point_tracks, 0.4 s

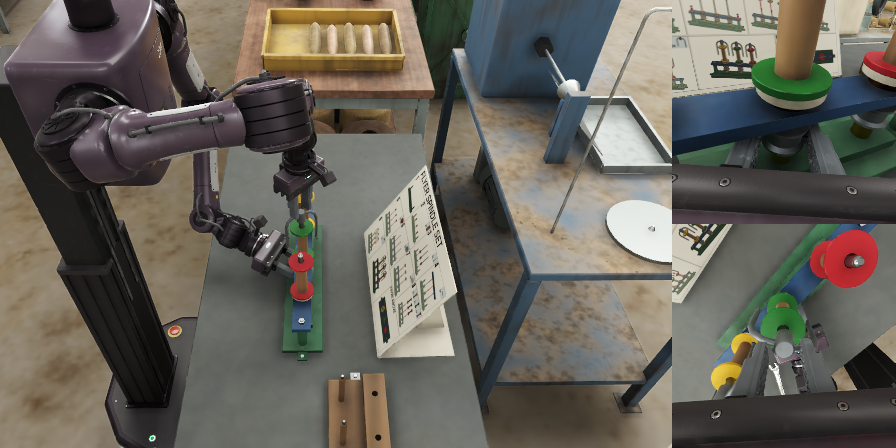R -79 -35 1219, -2 70 72, -65 53 -54, 30. L -81 116 1376, 89 45 -8, -39 65 -65, 38. Base. Camera 1124, 2 -70 -72
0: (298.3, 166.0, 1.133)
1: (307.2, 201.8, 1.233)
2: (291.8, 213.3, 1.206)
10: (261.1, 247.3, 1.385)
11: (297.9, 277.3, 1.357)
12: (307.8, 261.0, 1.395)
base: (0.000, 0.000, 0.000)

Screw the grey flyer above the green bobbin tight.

0: (298.5, 165.7, 1.133)
1: (298.3, 199.7, 1.236)
2: (300.9, 215.1, 1.201)
10: (261.1, 247.1, 1.385)
11: (301.3, 271.6, 1.370)
12: (304.7, 265.9, 1.383)
